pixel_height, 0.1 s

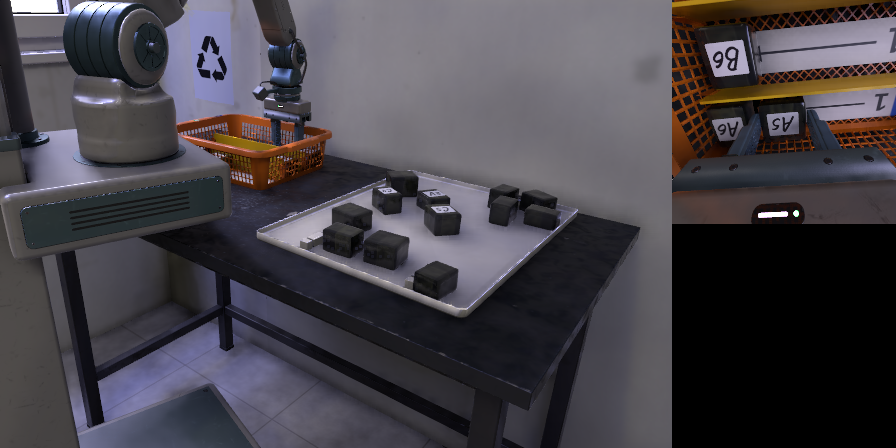R -110 338 1296, 0 100 0, -82 0 57, 56. Base. Camera 379, 1 38 92, 100 -3 0

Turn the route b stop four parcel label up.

R286139062500500500500 B500500500
